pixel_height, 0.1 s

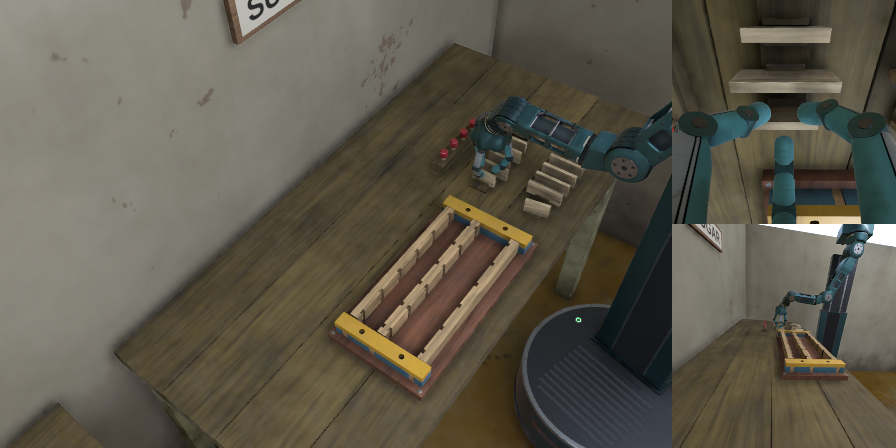R 295 1205 1173, -1 100 0, 35 0 -94, 28, tips 0 -22 152, 19 11 152, -19 11 152. Base. Camera 1260, -6 77 64, 100 7 0

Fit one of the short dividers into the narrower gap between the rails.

R485169047500501500501t500500500i500500500m500500500 B500500500
